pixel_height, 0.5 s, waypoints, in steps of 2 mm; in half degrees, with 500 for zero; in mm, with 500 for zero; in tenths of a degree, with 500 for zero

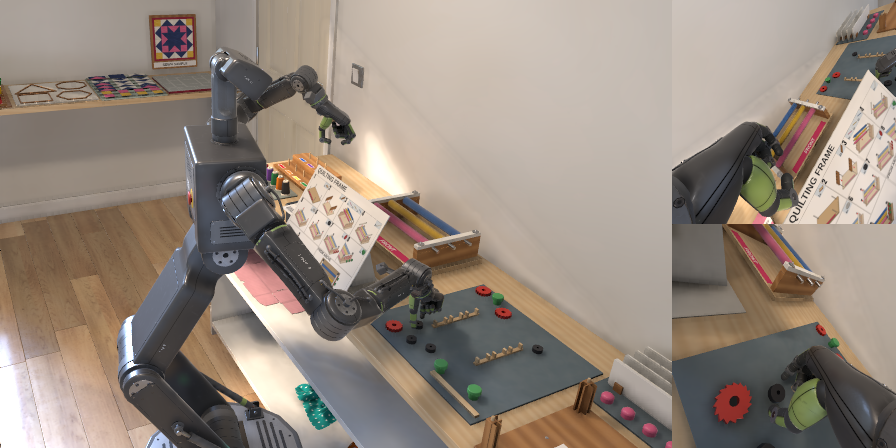R 283 1023 1524, -1 100 0, 51 0 86, 25, tips 15 19 124, 15 74 126, 6 44 74, -10 40 66, -22 39 59. L 39 689 1950, 0 100 -1, -100 0 -2, 16, tips 17 -26 107, 17 -69 108, 6 -44 74, -10 -40 66, -22 -39 60. Base. Camera 1857, 3 44 90, 100 -6 0

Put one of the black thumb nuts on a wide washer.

R417323409500500500500t500500500i500500500m500500500r500500500l500500500 L335144584500500500501t500500500i500500500m500500500r500501500l501500500 B500500500
